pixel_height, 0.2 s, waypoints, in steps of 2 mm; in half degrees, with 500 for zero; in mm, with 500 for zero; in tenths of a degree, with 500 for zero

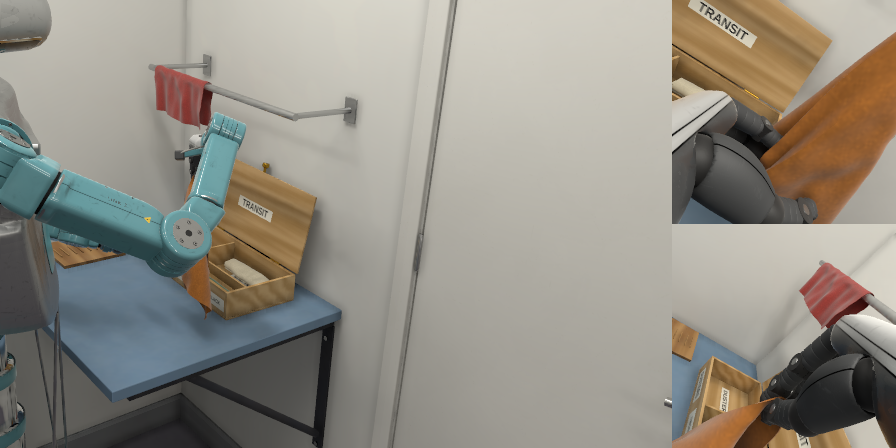R -263 495 1510, -14 93 35, -35 -38 86, 0, tips 14 40 125, 22 49 125, 3 47 126. L -307 683 1492, 87 28 -41, -40 -9 -91, 30, tips 15 -23 124, 21 -67 126, 4 -67 125. Base. Camera 1675, 3 36 93, 100 -9 0

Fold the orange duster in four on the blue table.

R197175590t502519493i498488495m501494497 L174255495500500500492t500496500i500505500m500505500 B500500500
